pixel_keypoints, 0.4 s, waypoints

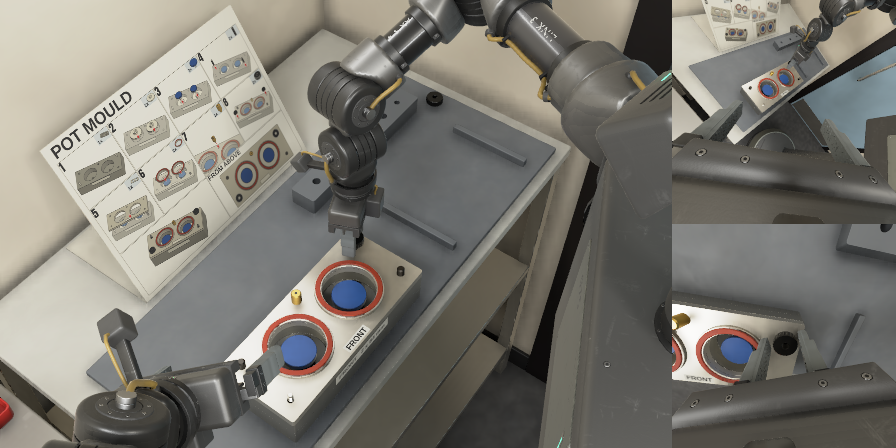R 26 21 1374, 2 63 78, 25 -75 61, 39. L -117 144 873, 24 -14 96, 94 -21 -26, 110. Base. Camera 2001, -1 -63 -78

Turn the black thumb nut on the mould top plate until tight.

R516443500527537502505501498 L332777500 B500500500
